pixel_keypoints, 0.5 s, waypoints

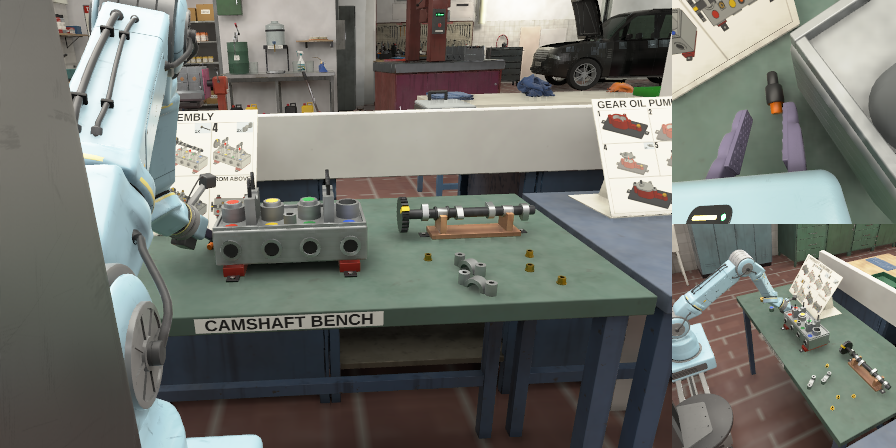R -254 25 991, 28 30 91, 94 10 -32, 34. Base. Camera 395, -2 -94 -34

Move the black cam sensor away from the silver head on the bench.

R341506516365530513385533515 B500500500
